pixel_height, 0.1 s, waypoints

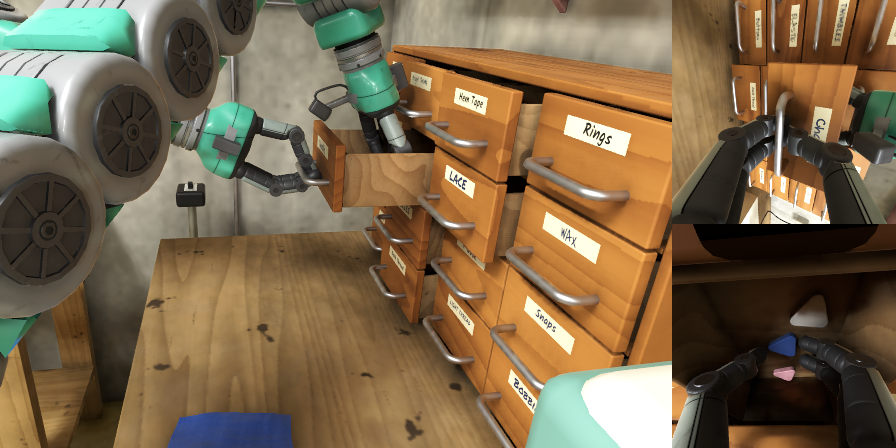R 95 192 667, 40 92 5, -20 3 98, 34, tips 0 -27 145, 12 24 146, -12 25 147. L -23 194 646, 91 37 20, 36 -93 8, 0, tips 0 0 141, 12 -1 144, -12 -1 144. Camera 404, 2 38 92, 100 -5 0

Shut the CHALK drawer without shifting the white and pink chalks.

R395164218500500500502t500500500i500505502m500499500 L309170210500501501500t500479485i500517490m500517490
